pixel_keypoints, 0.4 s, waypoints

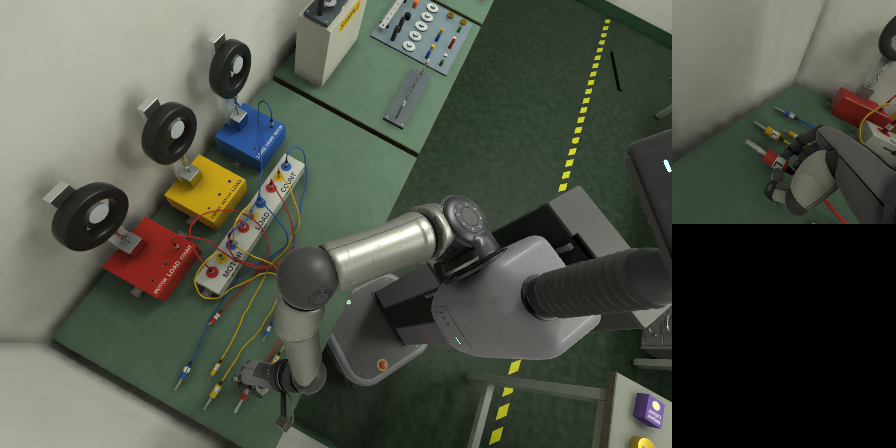R -208 387 754, -37 69 62, -88 -47 1, 5, tips 15 26 90, 16 49 92, 6 37 55, -9 34 49. Base. Camera 891, 17 -35 -92

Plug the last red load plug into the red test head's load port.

R407710354403724402395719398t500503499i500495498r500500500 B500500500
